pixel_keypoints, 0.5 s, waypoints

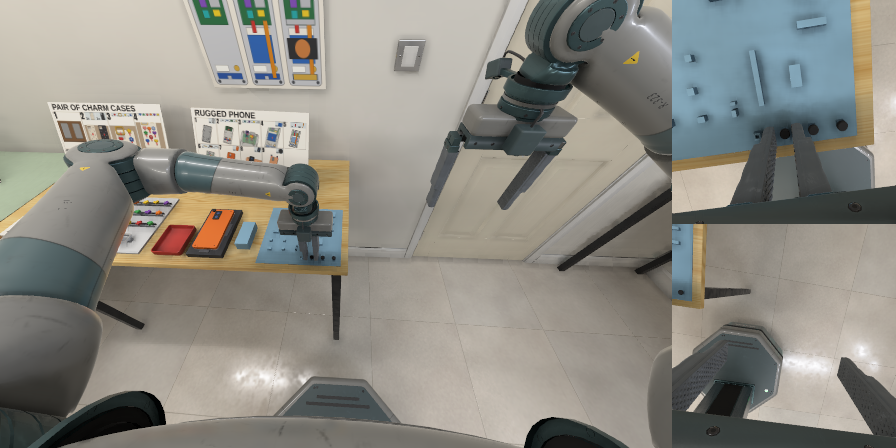R 255 -46 432, 0 66 75, 100 4 -3, 128. L -74 91 659, 0 66 75, 100 4 -3, 19. Base. Camera 1381, 0 -66 -75

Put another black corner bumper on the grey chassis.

R665376500 L470507505480546505470545504 B500500500
